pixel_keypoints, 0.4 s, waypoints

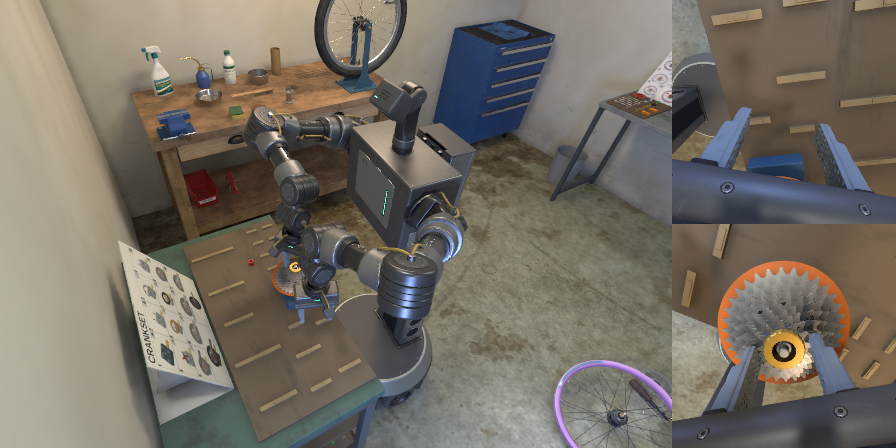R -125 128 1201, -4 73 68, -92 -29 25, 49. L -55 250 1052, -4 73 68, -98 8 -15, 63. Base. Camera 1905, 4 -73 -68

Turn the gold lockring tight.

R458519500470556516448565484 L479595500 B500500500
